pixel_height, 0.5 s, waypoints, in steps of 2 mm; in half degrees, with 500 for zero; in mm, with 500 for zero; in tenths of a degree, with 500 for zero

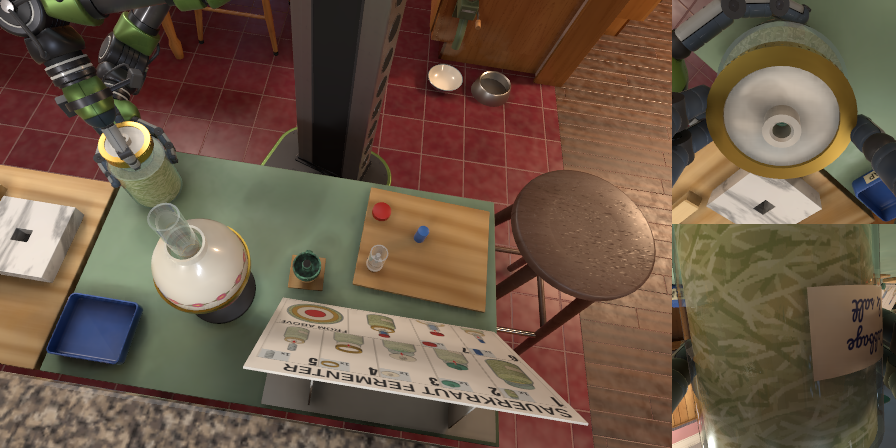R -350 693 430, 50 34 -80, 85 0 53, 100, tips 0 -58 145, 12 59 147, -12 59 147. L -350 604 425, 0 100 1, 54 0 -84, 82, tips 0 49 145, 12 -50 146, -12 -50 147. Base. Camera 1534, 5 91 41, 100 -6 0

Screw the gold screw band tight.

R142166421500500500485t500534498i500472500m500471500 L124142464499604500486t500478498i500519499m500518499 B500500500
